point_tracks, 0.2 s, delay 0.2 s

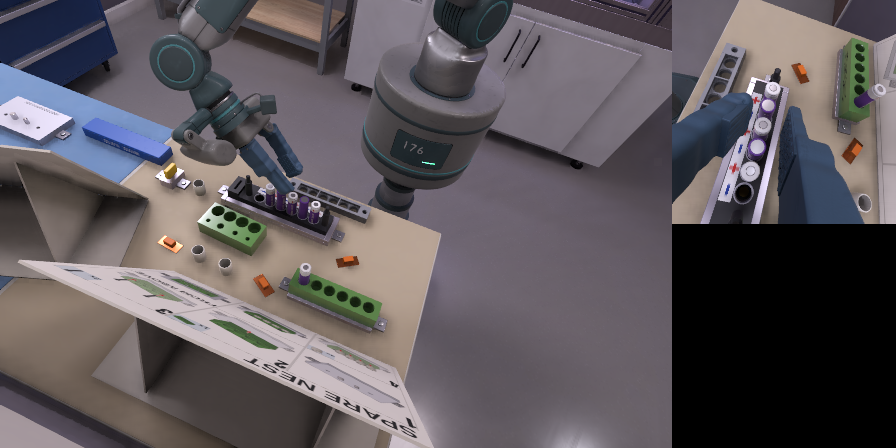R -91 -71 656, 55 69 47, -36 70 -61, 29. Base. Camera 605, 14 -60 -79
0: (239.7, 130.3, 0.600)
1: (290.4, 175.5, 0.671)
2: (278.5, 192.8, 0.641)
base: (0.000, 0.000, 0.000)

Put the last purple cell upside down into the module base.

0: (261.7, 140.6, 0.561)
1: (297.2, 189.7, 0.653)
2: (285.3, 208.2, 0.623)
